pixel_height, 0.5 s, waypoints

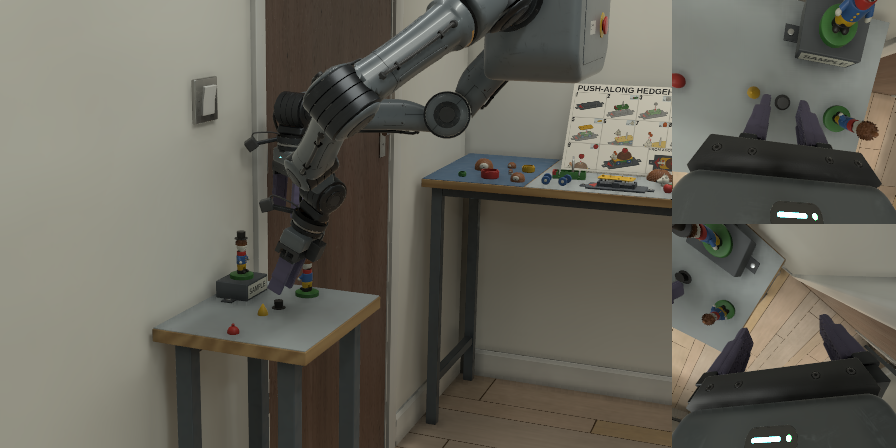R -99 484 2200, -7 100 -3, -41 0 91, 94. L -101 582 1969, -38 91 17, 41 0 91, 37. Camera 633, 0 23 97, 100 0 0

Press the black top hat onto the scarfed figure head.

R287206149 L277296022500501500474
